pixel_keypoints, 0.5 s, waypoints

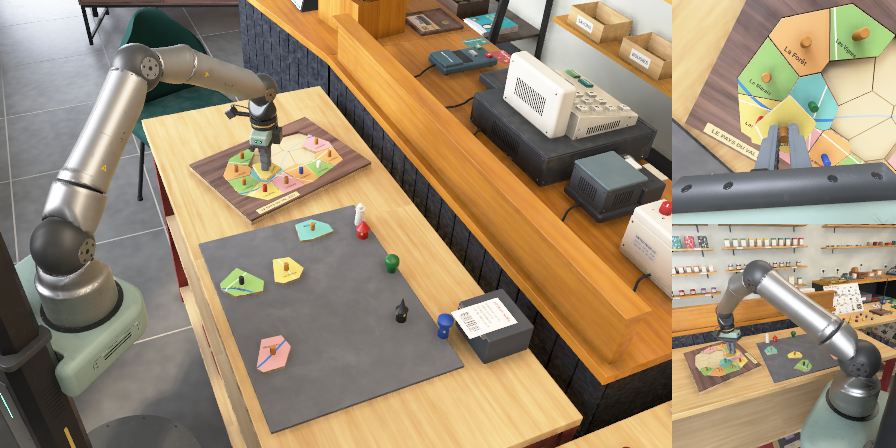R -186 -159 1803, -2 76 64, 18 -63 75, 10. Base. Camera 1134, 1 -76 -65

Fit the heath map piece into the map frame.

R422327537422386539427381533 B500500500
